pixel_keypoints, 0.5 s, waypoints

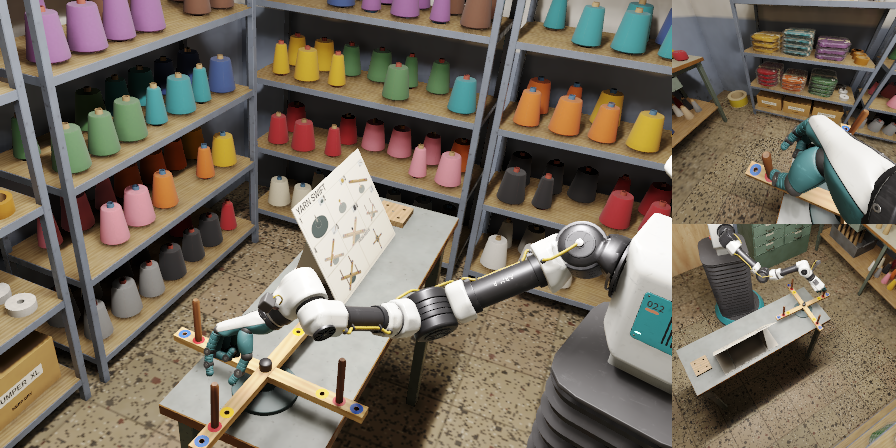R -215 282 1166, -28 96 0, -90 -26 34, 20, tips 15 22 124, 15 71 126, 6 44 74, -9 40 65, -21 39 59. Base. Camera 1044, 6 -85 -52

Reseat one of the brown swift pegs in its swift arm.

R398651491388749492372739490t499502500i500497500m500500500r500500500l500499500 B500500500
